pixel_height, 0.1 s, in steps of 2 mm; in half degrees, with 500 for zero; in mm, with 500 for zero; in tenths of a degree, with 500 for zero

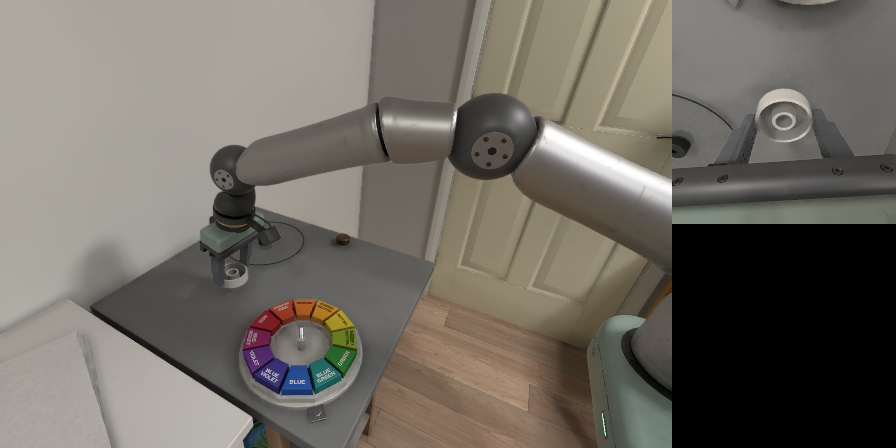R -192 418 522, -18 98 11, -52 0 -86, 57. Base. Camera 1302, 1 51 86, 100 -3 0

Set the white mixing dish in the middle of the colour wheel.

R246274452500512500497 B500500500
